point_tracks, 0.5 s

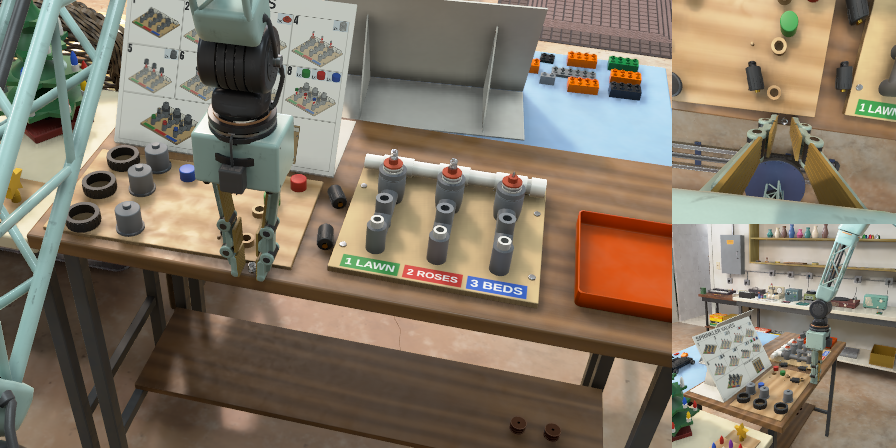R -128 54 1246, -3 77 63, 97 16 -16, 26. Base. Camera 1662, 3 -77 -63
0: (245.9, 195.4, 1.170)
1: (234.6, 256.7, 1.250)
2: (264.0, 262.0, 1.242)
base: (0.000, 0.000, 0.000)

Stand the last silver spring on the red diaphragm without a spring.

0: (245.9, 195.5, 1.170)
1: (239.7, 257.6, 1.249)
2: (258.9, 261.0, 1.244)
